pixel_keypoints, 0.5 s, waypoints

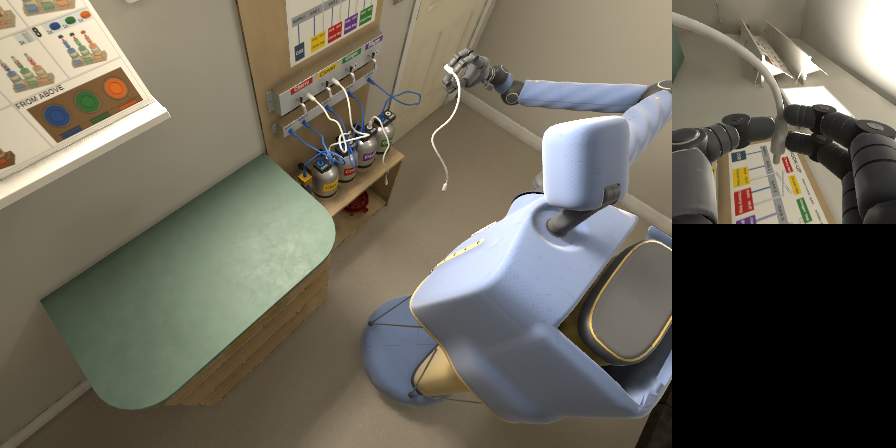R 384 -514 1113, -83 16 -53, 34 -61 -72, 7, tips 0 -20 160, 15 8 161, -15 11 162. Base. Camera 1950, 5 -48 -88

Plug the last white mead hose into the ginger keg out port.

R651274593624287627625281636t500511494i500492495m500489494 B500500500
